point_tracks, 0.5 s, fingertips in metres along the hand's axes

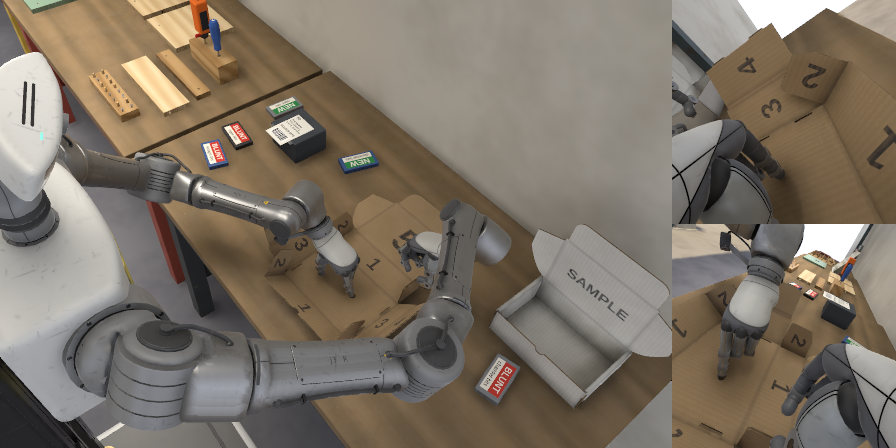R 175 115 1311, -18 71 68, -60 -63 49, 11, tips 17 32 122, 18 70 123, 7 47 80, -11 44 72. L 2 141 1386, -2 64 77, -80 -47 37, 56, tips 10 0 135, 16 -96 138, 7 -48 68, -11 -46 61. Base. Camera 1176, 3 -64 -77
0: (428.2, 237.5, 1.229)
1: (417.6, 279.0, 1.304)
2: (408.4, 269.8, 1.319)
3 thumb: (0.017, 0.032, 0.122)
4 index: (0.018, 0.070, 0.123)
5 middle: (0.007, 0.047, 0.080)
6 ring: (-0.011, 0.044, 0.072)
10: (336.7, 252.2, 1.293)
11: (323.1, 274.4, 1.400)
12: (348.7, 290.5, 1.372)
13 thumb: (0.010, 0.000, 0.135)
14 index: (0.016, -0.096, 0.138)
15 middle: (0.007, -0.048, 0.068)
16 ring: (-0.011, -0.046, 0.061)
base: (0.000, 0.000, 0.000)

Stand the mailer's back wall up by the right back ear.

0: (429.8, 238.5, 1.240)
1: (418.5, 280.6, 1.312)
2: (409.5, 271.5, 1.327)
3 thumb: (0.017, 0.031, 0.122)
5 middle: (0.006, 0.047, 0.079)
10: (334.6, 254.7, 1.303)
11: (324.1, 278.9, 1.406)
12: (344.3, 291.4, 1.383)
13 thumb: (0.009, -0.006, 0.136)
14 index: (0.016, -0.095, 0.138)
16 ring: (-0.011, -0.046, 0.060)
